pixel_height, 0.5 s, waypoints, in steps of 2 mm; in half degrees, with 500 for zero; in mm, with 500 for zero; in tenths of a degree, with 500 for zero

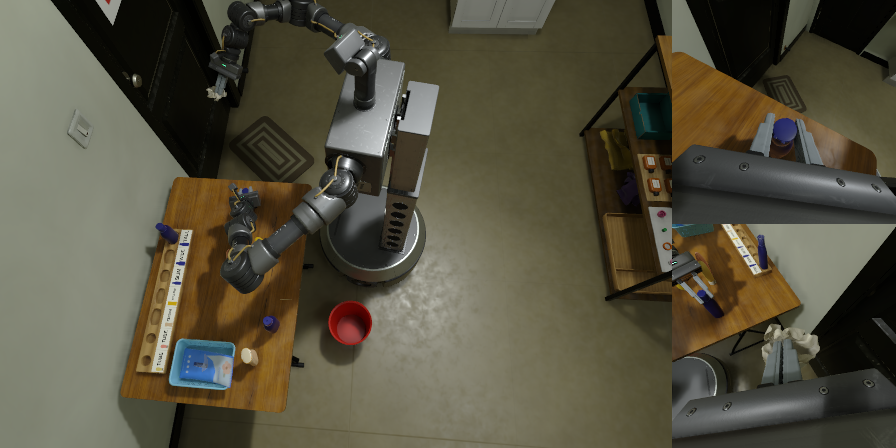R -522 1327 1087, -45 71 -55, -88 -24 41, 2. L -439 1522 756, -17 62 77, 97 0 22, 27. Base. Camera 2344, -5 93 37, 100 5 0

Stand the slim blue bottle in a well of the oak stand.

R218090509500500500499 L239191424500492500487 B500500500
